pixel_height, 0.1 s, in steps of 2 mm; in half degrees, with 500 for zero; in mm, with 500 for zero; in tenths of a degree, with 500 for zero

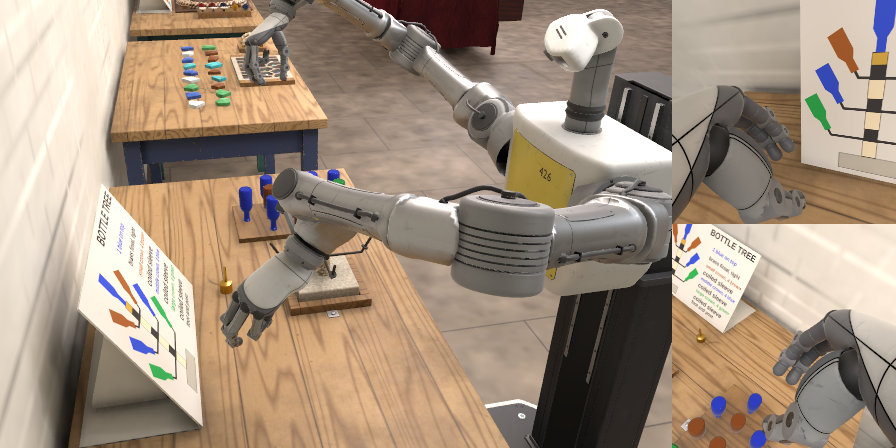R -147 447 1537, 18 96 -21, -88 6 -48, 41, tips 14 22 134, 26 79 136, 7 79 135, -11 44 71. L -132 650 840, -26 94 20, 63 0 78, 40, tips 14 -22 134, 25 -79 136, 7 -79 136, -10 -44 71. Base. Camera 1577, 1 48 88, 100 -1 0

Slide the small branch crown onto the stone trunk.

R271076565500500500501t500500500i500501500m500500500r500500500 L237346458500481501501t500500500i500500500r500500499
